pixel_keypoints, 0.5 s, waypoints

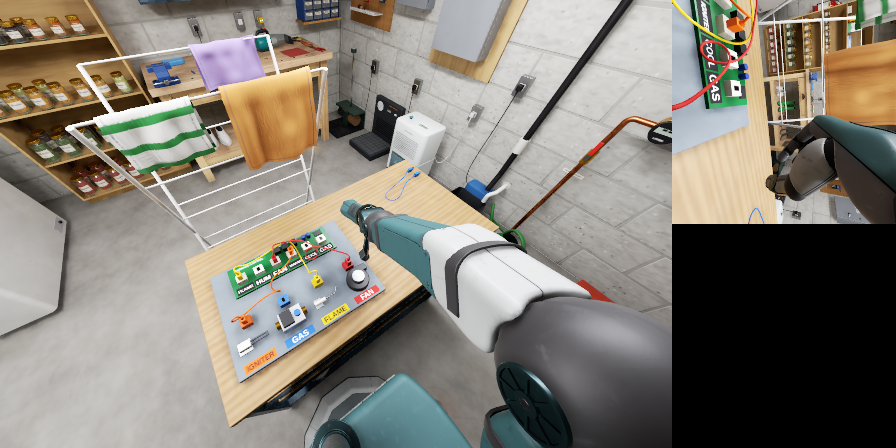R 76 -29 709, 36 6 93, -77 -54 34, 13, tips 15 27 124, 15 66 125, 6 43 74. Base. Head 58 52. Camera 684, 0 -62 -79

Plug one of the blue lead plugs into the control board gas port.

R511479501528490498518480503t500500501i499501500m500500499 B622500496 E499500
